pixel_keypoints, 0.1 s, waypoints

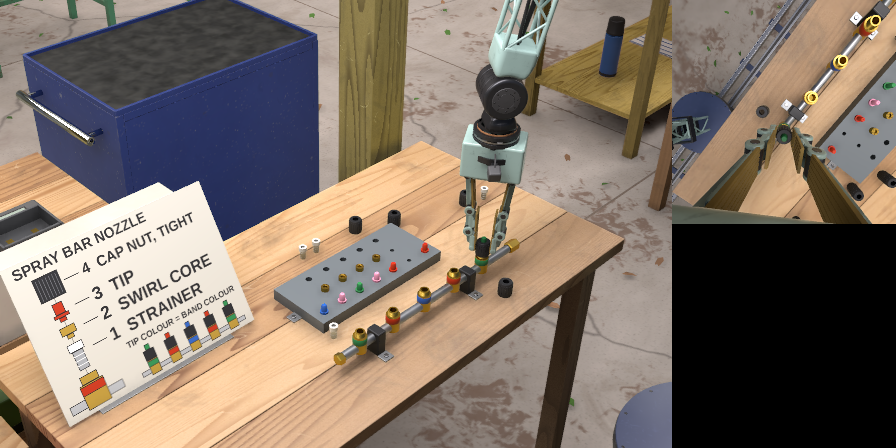R 305 30 1960, -1 82 57, -96 -16 22, 29. Base. Camera 1248, 0 -82 -57

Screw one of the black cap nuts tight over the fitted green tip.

R652447500653527496639514504 B500500501
